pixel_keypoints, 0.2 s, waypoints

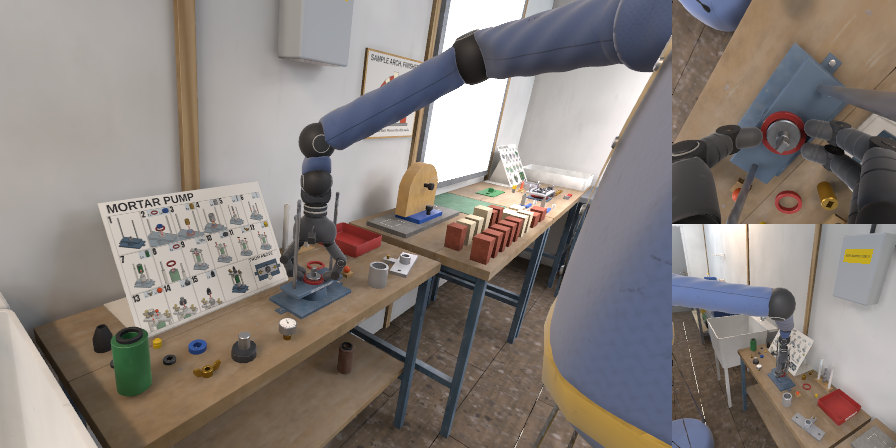R -61 144 1010, -5 94 32, -99 -8 9, 46, tips 0 -37 160, 15 33 160, -15 32 160. Base. Camera 528, 9 -94 -33

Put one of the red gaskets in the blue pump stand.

R478516500485580500467577499t500502500i500499500m500499500 B500500500
